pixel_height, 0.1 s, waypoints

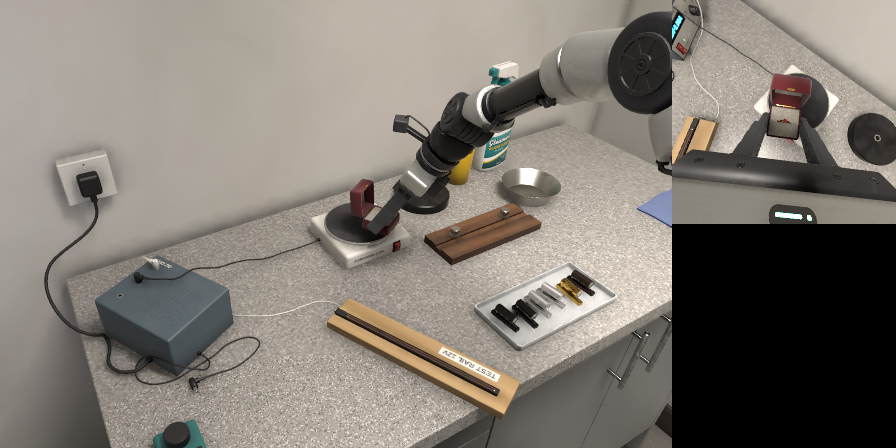R 94 615 868, -44 87 23, 48 1 88, 55. Camera 713, 0 59 81, 100 -1 0

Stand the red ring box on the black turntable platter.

R366207094501545500490
